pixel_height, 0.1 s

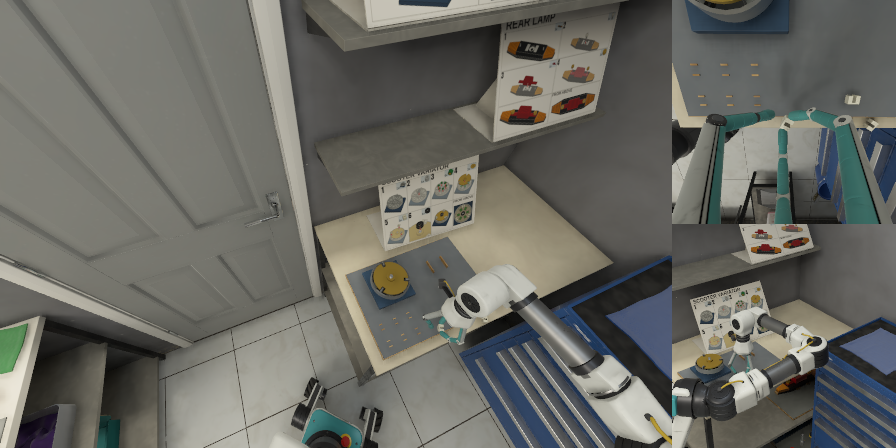R 320 853 203, 0 100 0, 99 0 -14, 24, tips 0 -22 199, 14 6 198, -15 7 198. Base. Camera 919, 0 82 58, 100 1 0

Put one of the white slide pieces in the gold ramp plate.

R436312114504500499485t500500500i493499498m507499498 B500500500
